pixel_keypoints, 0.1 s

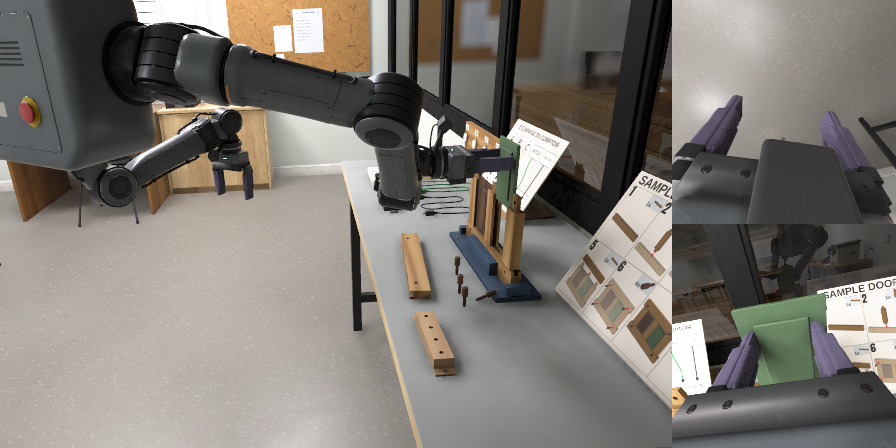R 355 -139 1122, 100 -6 5, 7 37 -93, 61. L -295 -92 1519, 4 93 37, 87 15 -47, 94. Base. Camera 578, -4 -93 -37

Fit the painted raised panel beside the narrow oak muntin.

R608410502657398498669412505 L394391500 B500500500
